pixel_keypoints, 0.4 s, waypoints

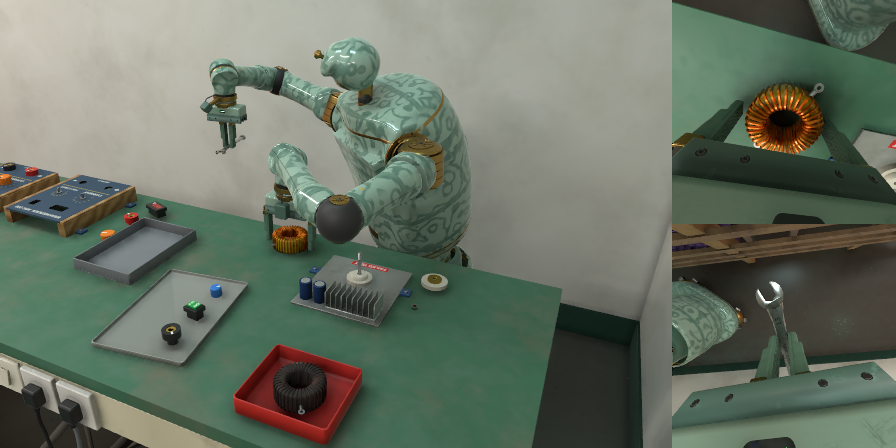R -328 -248 1732, 0 89 45, -95 -14 27, 13. L -114 39 1411, -1 89 46, 91 20 -37, 108. Base. Camera 694, 0 -89 -45

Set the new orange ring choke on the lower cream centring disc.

R390321500396379501390378499 L452457500471528504437515496 B500500500
